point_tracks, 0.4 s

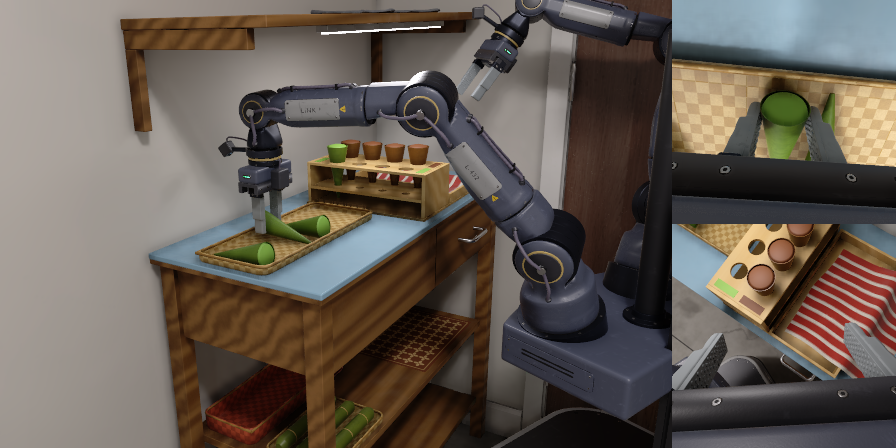R 297 -296 1434, -56 80 18, -11 -30 95, 110. L -133 -1 1265, 2 95 31, 52 -27 81, 40. Base. Camera 412, -2 -95 -30
0: (501.2, 44.3, 1.412)
1: (477.8, 93.4, 1.373)
2: (459.6, 87.5, 1.496)
10: (264.1, 162.9, 1.228)
11: (276.4, 218.6, 1.289)
12: (258.0, 226.8, 1.241)
base: (0.000, 0.000, 0.000)

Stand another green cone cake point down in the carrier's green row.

0: (501.3, 44.3, 1.412)
1: (477.8, 93.4, 1.372)
2: (459.7, 87.4, 1.496)
10: (286.1, 149.5, 1.193)
11: (278.6, 200.2, 1.273)
12: (260.4, 207.7, 1.226)
